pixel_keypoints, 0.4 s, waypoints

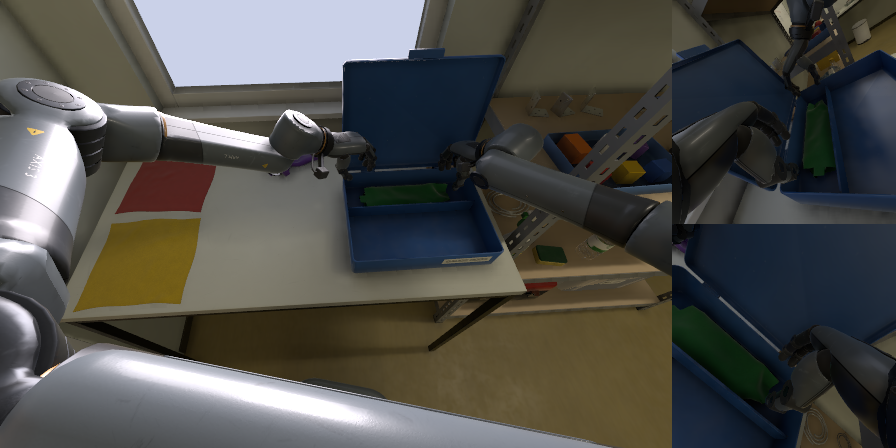R 309 -132 772, -1 52 85, -20 -84 51, 53, tips 17 11 124, 27 80 125, 6 81 125, -16 81 121. L 57 -137 731, 23 44 87, -85 53 -5, 38, tips 17 -19 123, 26 -74 125, 6 -74 125, -15 -74 121. Base. Head 10 56. Camera 1478, 0 -56 -83

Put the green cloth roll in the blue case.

R628378517615439521607416509t500513499i499488499m500490499r500494500 L522374506518433502533411516t500500500i500500500m500500500r500500500 B500500500 E498501
